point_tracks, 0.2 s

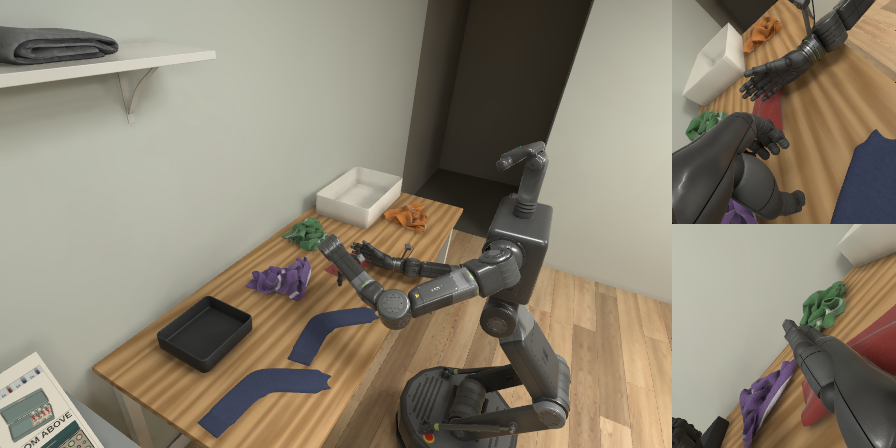R 100 149 1649, -90 16 -40, -42 -51 75, 30, tips 56 104 74, 27 143 97, 4 153 102, -18 145 97, -38 123 85. L 31 203 1483, -5 86 50, -41 44 -80, 54, tips 15 -12 124, 21 -81 125, 4 -82 125, -13 -82 122, -28 -84 110. Base. Camera 1052, 5 -86 -50
0: (383.3, 253.1, 1.697)
1: (361.6, 262.0, 1.631)
2: (356.1, 255.2, 1.668)
3: (0.056, 0.104, 0.074)
4: (0.027, 0.143, 0.097)
5: (0.004, 0.153, 0.102)
6: (-0.018, 0.145, 0.097)
7: (-0.038, 0.123, 0.085)
10: (345.1, 250.4, 1.423)
11: (339.2, 282.2, 1.453)
12: (347.0, 271.4, 1.512)
13: (0.015, -0.012, 0.124)
14: (0.021, -0.081, 0.125)
15: (0.004, -0.082, 0.125)
16: (-0.013, -0.082, 0.122)
17: (-0.028, -0.084, 0.110)
base: (0.000, 0.000, 0.000)

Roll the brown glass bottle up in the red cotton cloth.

0: (381.9, 252.5, 1.703)
1: (360.3, 261.2, 1.636)
2: (354.8, 254.5, 1.674)
6: (-0.017, 0.144, 0.098)
7: (-0.042, 0.123, 0.085)
10: (345.1, 250.4, 1.422)
11: (339.2, 282.3, 1.453)
12: (347.0, 271.4, 1.512)
17: (-0.027, -0.084, 0.110)
